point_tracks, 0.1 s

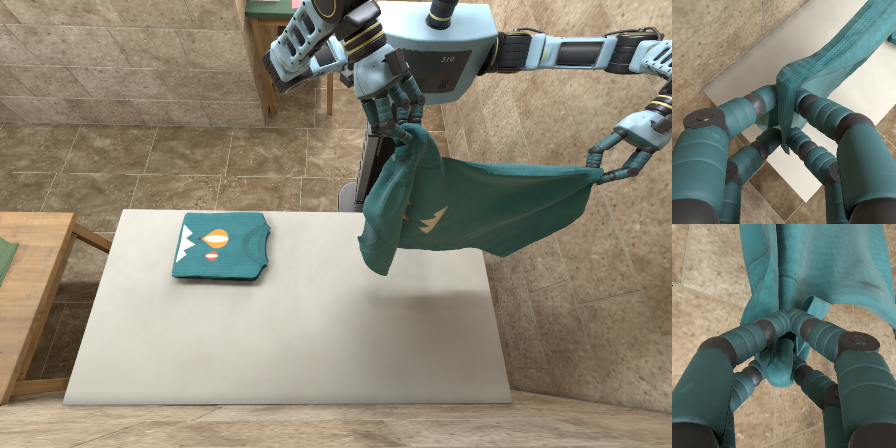R 115 -154 516, 49 75 44, 71 -64 31, 0, tips 19 -1 130, 19 7 133, -19 4 132, -19 -14 132. L 543 -103 644, -51 73 45, -71 -65 27, 0, tips 19 5 132, 19 -9 132, -19 -8 133, -19 8 133. Base. Camera 1226, 3 -40 -91
0: (372.7, 60.4, 0.463)
1: (399.9, 134.5, 0.513)
2: (407.5, 127.9, 0.519)
3: (0.019, -0.001, 0.130)
4: (0.019, 0.007, 0.133)
5: (-0.019, 0.004, 0.132)
6: (-0.019, -0.014, 0.132)
10: (651.3, 123.0, 0.590)
11: (591.0, 170.8, 0.647)
12: (600.0, 176.6, 0.641)
13: (0.019, 0.005, 0.132)
14: (0.019, -0.009, 0.132)
15: (-0.019, -0.008, 0.133)
16: (-0.019, 0.008, 0.133)
base: (0.000, 0.000, 0.000)

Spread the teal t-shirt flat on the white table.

0: (363.6, 55.6, 0.464)
1: (390.9, 130.1, 0.516)
2: (398.6, 123.6, 0.522)
3: (0.019, 0.036, 0.096)
4: (0.019, -0.043, 0.072)
5: (-0.019, -0.046, 0.069)
6: (-0.019, 0.039, 0.076)
10: (668.1, 108.6, 0.559)
11: (602.9, 159.9, 0.618)
12: (612.3, 166.0, 0.613)
13: (0.019, -0.035, 0.095)
14: (0.019, 0.042, 0.071)
15: (-0.019, 0.043, 0.071)
16: (-0.019, -0.043, 0.071)
